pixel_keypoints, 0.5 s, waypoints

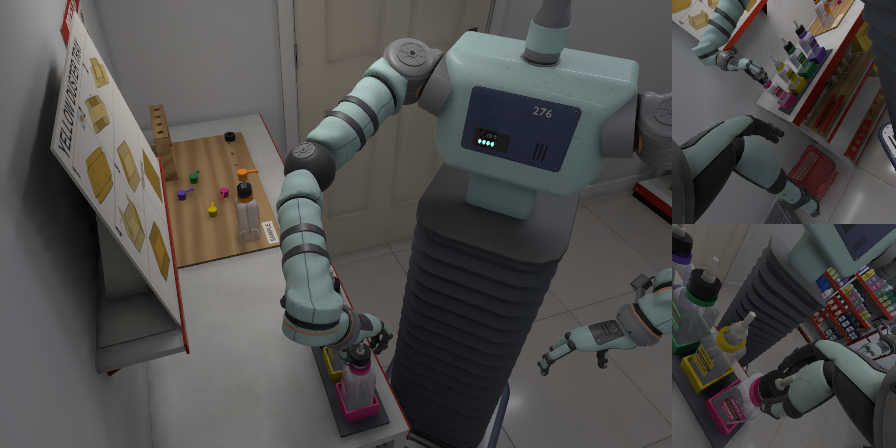R 43 217 829, 0 76 65, 85 -34 40, 41, tips 13 13 105, 17 66 106, 3 66 105. L 391 232 810, -1 76 65, 100 -2 4, 81, tips 13 10 103, 18 -89 104, 3 -90 105. Base. Camera 879, 1 -76 -65

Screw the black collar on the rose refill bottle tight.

R527621500511699503536680498t500506500i500495500m500495500 L760639500 B500500500
